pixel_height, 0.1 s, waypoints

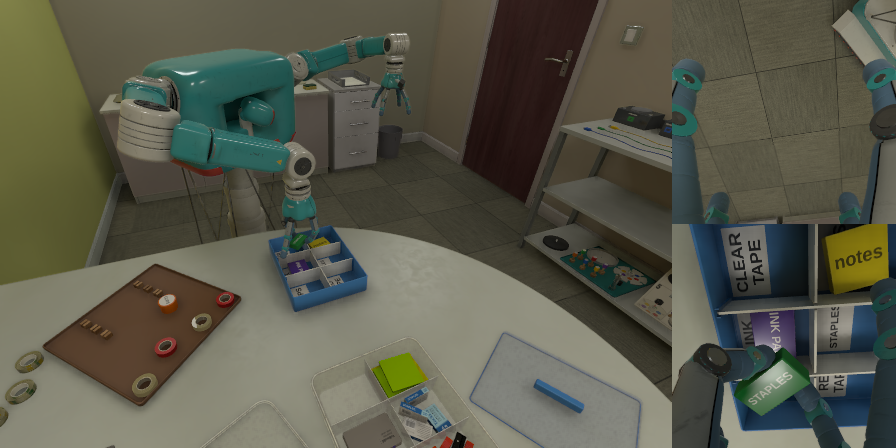R -89 531 716, -1 100 0, 90 1 -44, 23, tips 0 -18 123, 77 0 121, 0 19 122, -81 0 120. L 206 369 1311, 0 100 0, -57 0 -82, 126, tips 0 73 123, 73 0 123, 0 -73 123, -73 0 123. Base. Camera 645, 0 56 83, 100 0 0

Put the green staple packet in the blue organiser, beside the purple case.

R318235108500468499486t500508496i500500500m500488495r497500499 L390107275500500500500 B500500500
